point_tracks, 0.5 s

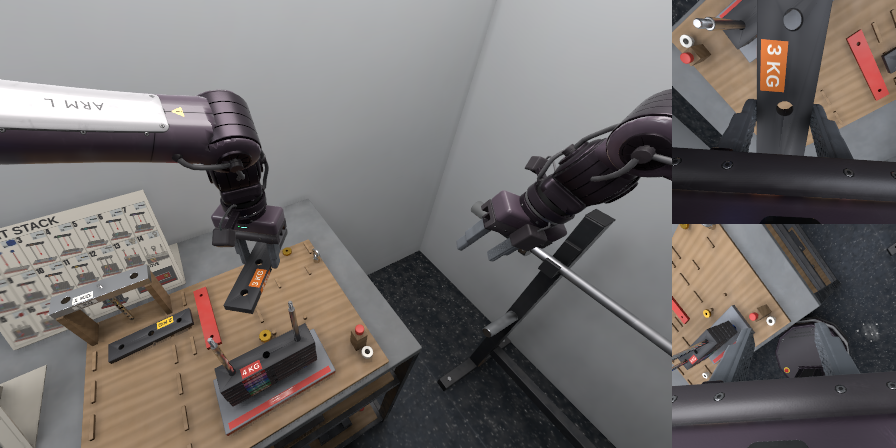R 262 45 533, -34 53 78, 93 31 19, 58. L -146 67 562, 1 74 68, -98 -12 14, 50. Base. Camera 760, 0 -71 -70
0: (535.0, 210.4, 0.440)
1: (459.9, 241.0, 0.525)
2: (495.5, 253.7, 0.540)
10: (246.1, 210.3, 0.480)
11: (242.3, 255.4, 0.567)
12: (276.6, 260.2, 0.557)
base: (0.000, 0.000, 0.000)

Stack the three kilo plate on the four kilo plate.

0: (535.8, 210.8, 0.439)
1: (460.5, 241.4, 0.525)
2: (496.1, 254.0, 0.540)
10: (238.6, 236.0, 0.424)
11: (243.9, 274.2, 0.522)
12: (264.8, 293.6, 0.493)
